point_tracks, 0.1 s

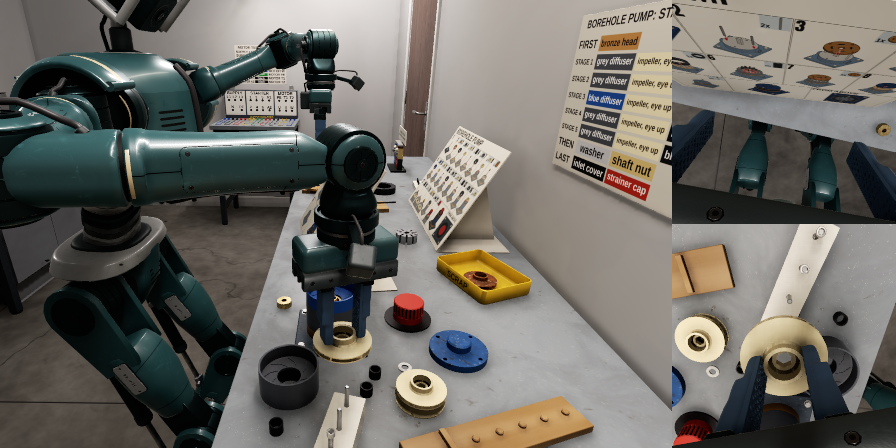R 8 126 491, -2 93 36, -93 11 -34, 31. L -35 -189 948, -1 93 37, 1 37 -93, 110. Base. Camera 457, 1 -93 -37
0: (344.8, 235.9, 0.447)
1: (361.1, 323.4, 0.499)
2: (322.0, 331.9, 0.482)
10: (319.9, 87.7, 0.904)
11: (319.4, 147.5, 0.888)
12: (320.5, 137.1, 1.009)
base: (0.000, 0.000, 0.000)

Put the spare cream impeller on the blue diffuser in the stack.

0: (341.5, 207.4, 0.480)
1: (355.4, 292.5, 0.532)
2: (321.8, 298.6, 0.516)
10: (319.9, 88.2, 0.905)
11: (319.4, 147.9, 0.889)
12: (320.5, 137.5, 1.009)
